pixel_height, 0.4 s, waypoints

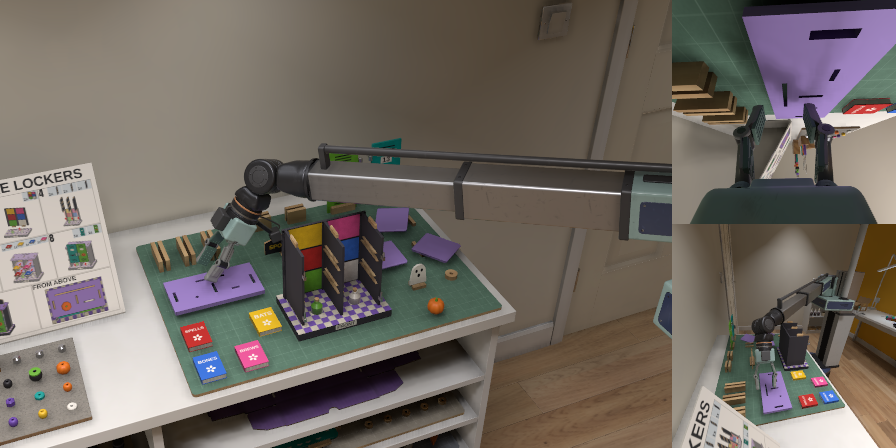R -245 1042 1354, -53 82 -22, 39 0 -92, 50. Base. Camera 1095, 1 57 82, 100 -1 0

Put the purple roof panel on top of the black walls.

R209271040
